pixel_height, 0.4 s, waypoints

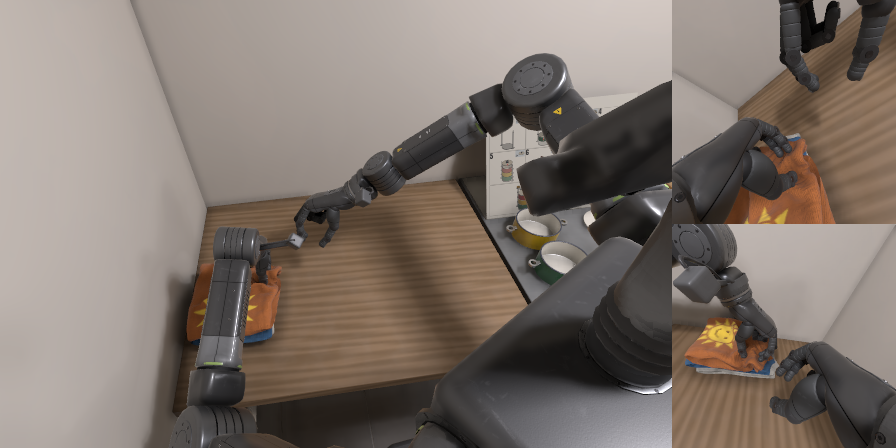R -78 632 612, -30 92 -26, -92 -21 32, 30, tips 15 24 125, 24 69 126, 6 70 125, -10 40 67, -21 39 60. L -195 692 561, 1 100 -4, 16 -4 -99, 27, tips 15 -26 124, 24 -67 125, 6 -69 125, -10 -40 65, -21 -39 59. Base. Camera 764, -3 69 72, 100 4 0

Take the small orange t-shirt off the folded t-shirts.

R312237132500500500501t500500500i500500500m500500500r500500500l500500500 L261267084500500500499t500499500i499499500m500502500r500500501l500500501 B500500500
